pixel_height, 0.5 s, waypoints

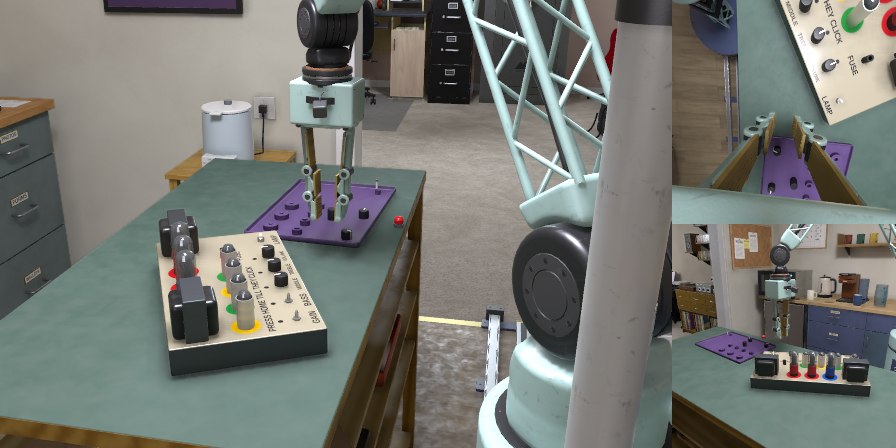R -18 485 1322, -1 100 -2, -95 0 30, 34. Base. Camera 595, 0 37 93, 100 1 0

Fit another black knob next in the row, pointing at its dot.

R344205077502491500500 B500500500
